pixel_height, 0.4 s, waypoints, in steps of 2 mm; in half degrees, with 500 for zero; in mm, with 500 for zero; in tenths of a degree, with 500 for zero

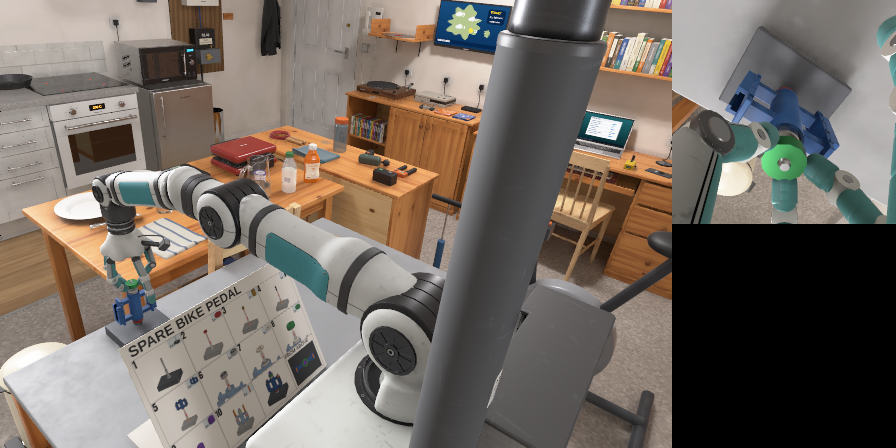R -456 699 930, 1 100 0, -86 1 -50, 25, tips 0 -19 146, 89 -29 145, 12 18 146, -12 17 147, -89 -29 145. Base. Camera 1721, 3 47 88, 100 -7 0

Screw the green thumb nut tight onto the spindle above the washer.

R131282510500500500485t500508496i500500500m496493497r505492496l500500500 B500500500
